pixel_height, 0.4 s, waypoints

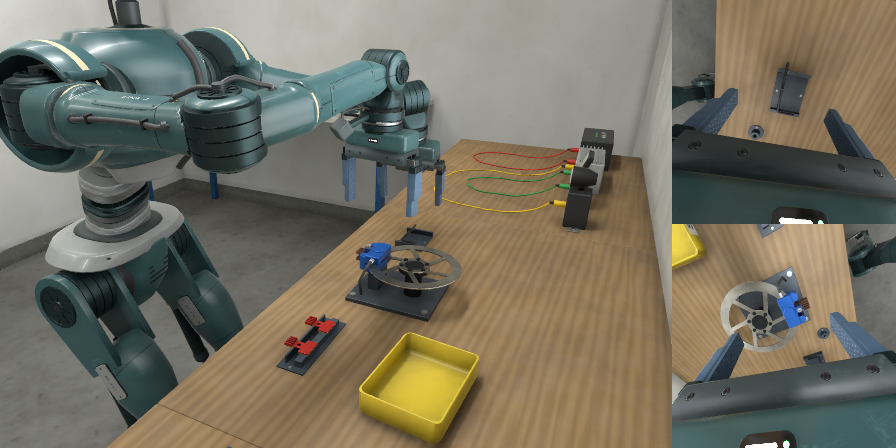R 72 300 800, 0 100 -1, -80 1 60, 110. L 157 369 1021, 8 99 15, 89 0 -45, 110. Base. Camera 476, 0 39 92, 100 0 0

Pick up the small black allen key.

R378221138500513500449 L410224030500500501447 B500500500
